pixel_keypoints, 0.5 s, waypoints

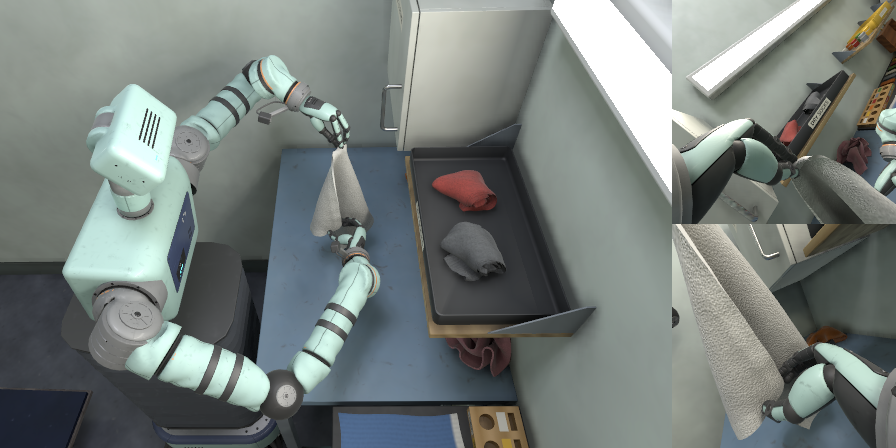R 5 9 1149, -64 -30 71, 72 -55 42, 35, tips 13 16 104, 18 63 105, 4 64 105. L 7 -179 988, 44 71 54, -78 1 62, 0, tips 12 -31 105, 18 -44 106, 3 -42 106. Base. Camera 1072, -2 -63 -77

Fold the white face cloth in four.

R533527500495511503507497497t500506500i500493500m500491500 L477307500t506461476i497526485m501513492 B500500500
